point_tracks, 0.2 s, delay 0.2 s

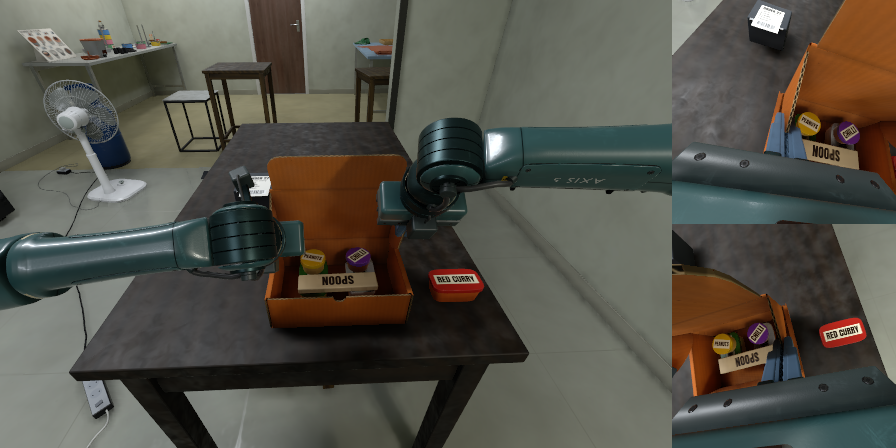R 113 8 496, -1 36 93, 100 1 1, 2. L -106 32 511, -6 9 99, 100 -6 6, 2. Base. Head -3 36. Camera 469, 0 -81 -58
0: (423.0, 195.5, 0.384)
1: (395.8, 227.7, 0.496)
2: (408.9, 227.8, 0.496)
10: (260.1, 239.3, 0.392)
11: (280.1, 241.2, 0.512)
12: (267.2, 242.0, 0.511)
base: (0.000, 0.000, 0.000)
head: (-0.055, 0.622)

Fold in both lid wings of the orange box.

0: (430.2, 235.0, 0.376)
1: (399.0, 245.0, 0.493)
2: (411.1, 244.4, 0.494)
10: (256.4, 274.1, 0.394)
11: (278.4, 253.7, 0.513)
12: (266.7, 253.9, 0.512)
